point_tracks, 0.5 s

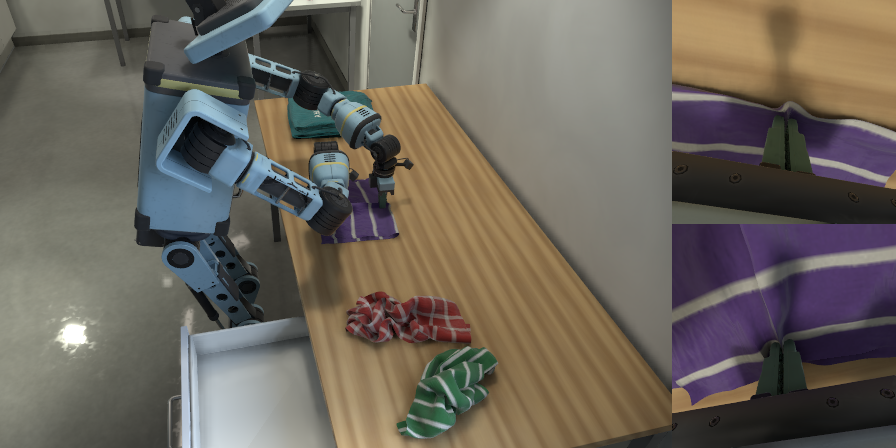R -29 -51 1782, 0 76 64, 14 64 -76, 2. L 150 -66 1802, 0 77 64, 14 63 -76, 2. Base. Camera 1893, 0 -77 -64
0: (325.5, 176.5, 1.704)
1: (325.5, 205.0, 1.790)
2: (326.4, 209.3, 1.773)
10: (382.9, 172.0, 1.725)
11: (381.7, 204.7, 1.793)
12: (380.3, 200.6, 1.810)
base: (0.000, 0.000, 0.000)

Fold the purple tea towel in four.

0: (325.5, 168.0, 1.683)
1: (325.6, 197.4, 1.768)
2: (326.4, 201.3, 1.753)
10: (383.7, 162.6, 1.703)
11: (382.0, 195.7, 1.773)
12: (380.8, 191.9, 1.788)
